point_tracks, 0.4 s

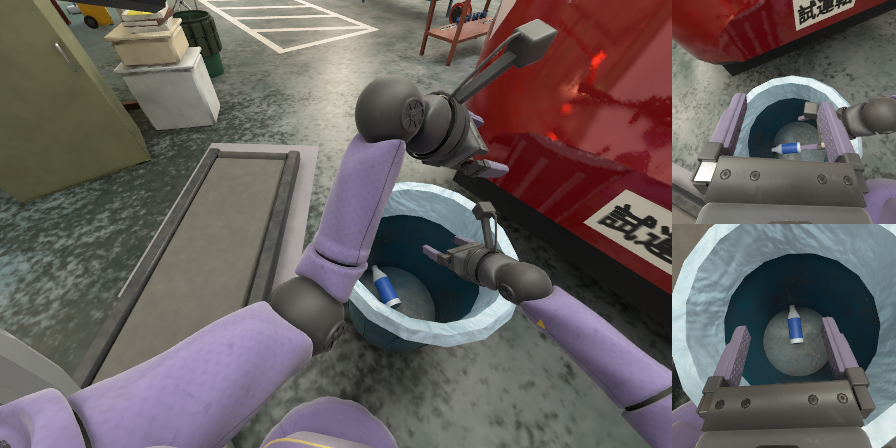R 234 47 531, -24 -24 94, 95 -25 18, 68. L 200 -105 330, 84 0 54, 21 92 -33, 68. Head 10 52. Camera 1021, 0 -61 -79
0: (489.4, 267.3, 0.418)
1: (425.3, 250.2, 0.523)
2: (460.7, 239.3, 0.539)
10: (426.6, 125.8, 0.265)
11: (497.6, 172.8, 0.315)
12: (470.6, 119.3, 0.344)
head: (0.174, 0.908)

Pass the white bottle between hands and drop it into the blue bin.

0: (491.6, 268.4, 0.415)
1: (426.2, 249.6, 0.518)
2: (461.8, 238.8, 0.535)
10: (426.4, 125.7, 0.265)
11: (497.3, 172.6, 0.316)
12: (470.3, 119.2, 0.344)
